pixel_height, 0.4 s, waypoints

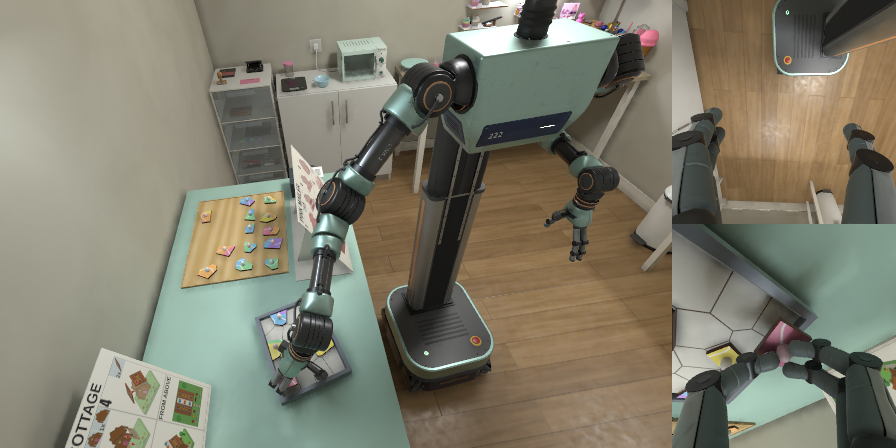R -178 873 368, -40 92 0, -40 -18 -90, 4, tips 0 -13 130, 12 12 132, -12 6 130. L 678 845 772, -3 100 0, -15 0 99, 126, tips 0 75 145, 12 -74 147, -12 -74 147. Base. Camera 930, -4 69 72, 100 5 0

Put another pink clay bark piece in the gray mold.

R286378040499496499496t500503499i500496498m500500500 L561239085500500500500
